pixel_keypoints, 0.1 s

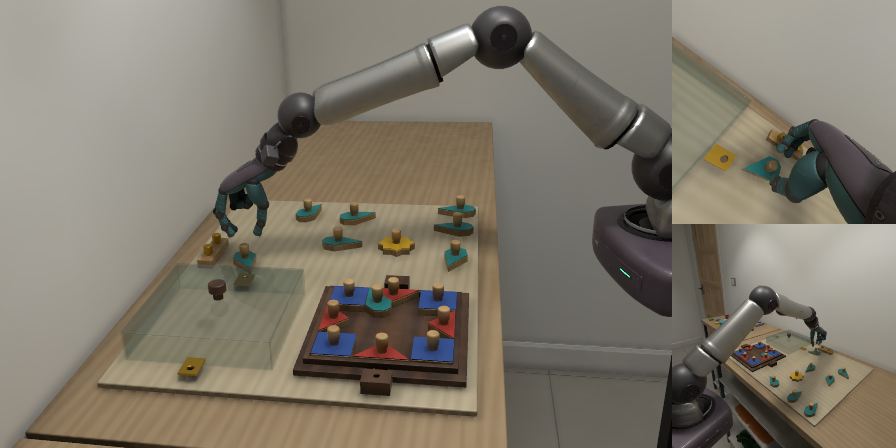R -165 8 1358, 4 92 40, -98 -4 19, 32, tips 15 23 124, 24 70 125, 7 70 125, -10 40 66, -22 39 60. Base. Camera 626, -4 -92 -40

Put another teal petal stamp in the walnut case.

R401419506422513506392510506t500499500i500501500m500500500r500500500l501500499 B500500500
